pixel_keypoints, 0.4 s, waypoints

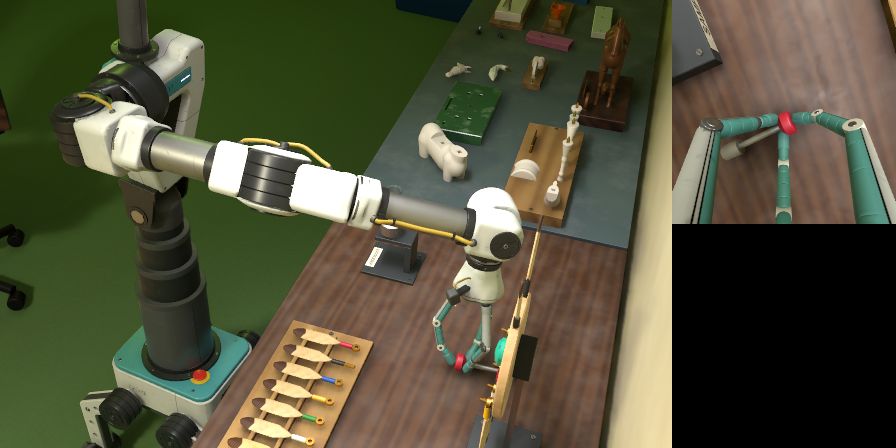R 226 245 1435, -10 89 45, -31 -46 84, 17, tips 0 -14 199, 14 9 199, -12 6 199. Base. Camera 1088, 0 -79 -61

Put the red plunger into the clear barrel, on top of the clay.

R636607492629697498622686489t500511497i485490495m513494495 B500500500
